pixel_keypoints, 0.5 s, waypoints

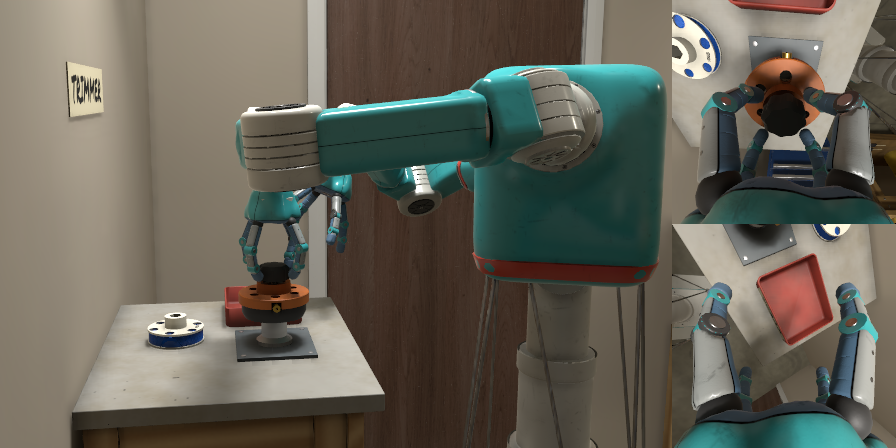R -46 15 1380, -39 92 -9, -52 -14 84, 126, tips 0 -73 123, 72 0 123, 0 72 123, -72 0 123. L -97 69 1190, 1 99 16, 54 -13 83, 59, tips 0 36 123, 37 0 123, 0 -36 123, -36 0 123. Base. Camera 388, 0 -99 -16

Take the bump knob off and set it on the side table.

R499420500 L435450500463565470410564531t500501500i500500500m500499500r499500500 B500500500
